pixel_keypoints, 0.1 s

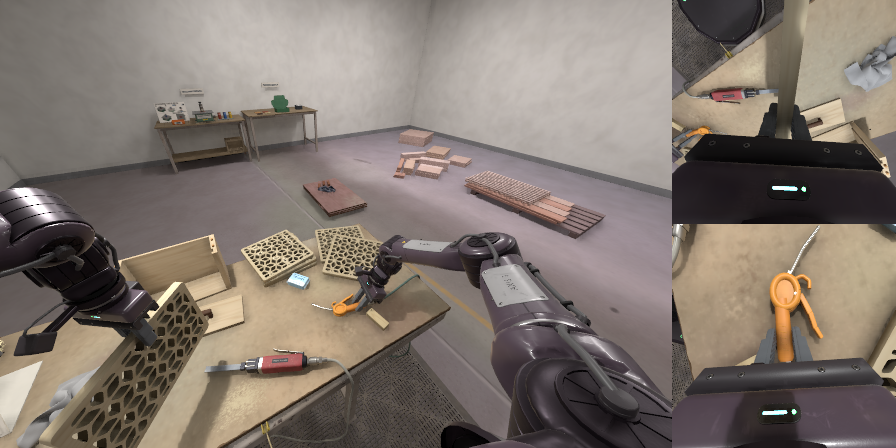R 78 295 818, -48 80 36, -32 -54 78, 23. L -377 221 436, 2 82 57, -99 -4 9, 18. Base. Camera 732, 0 -82 -57

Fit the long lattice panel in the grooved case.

R538580511522620516518610506 L270609498302666497312668500 B500500500
